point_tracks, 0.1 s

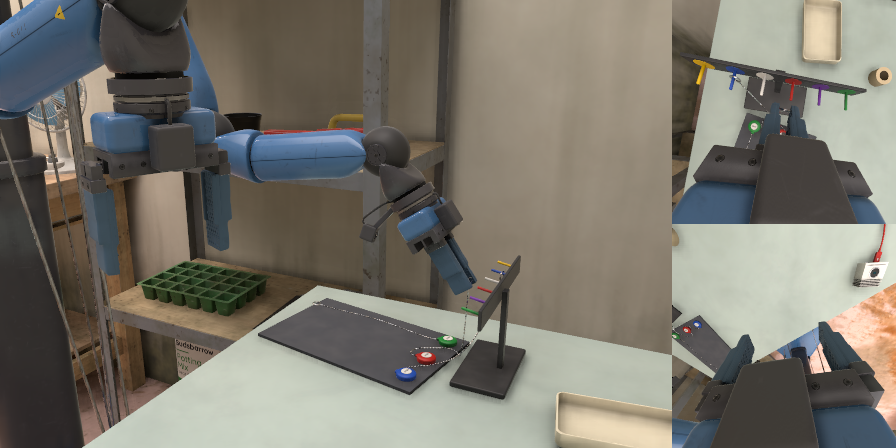R -156 20 553, 1 96 28, -79 18 -58, 94. L 187 85 888, 51 86 -2, -46 26 -85, 15. Camera 478, -1 -96 -28
0: (152.5, 113.2, 0.519)
1: (220.9, 233.4, 0.586)
2: (101.7, 258.4, 0.520)
10: (419.8, 210.6, 0.891)
11: (458.1, 284.4, 0.874)
12: (464.8, 276.4, 0.903)

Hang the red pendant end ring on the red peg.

0: (152.4, 113.1, 0.519)
1: (220.9, 233.2, 0.586)
2: (101.7, 258.2, 0.520)
10: (419.3, 211.9, 0.886)
11: (459.2, 284.5, 0.875)
12: (463.2, 279.8, 0.892)
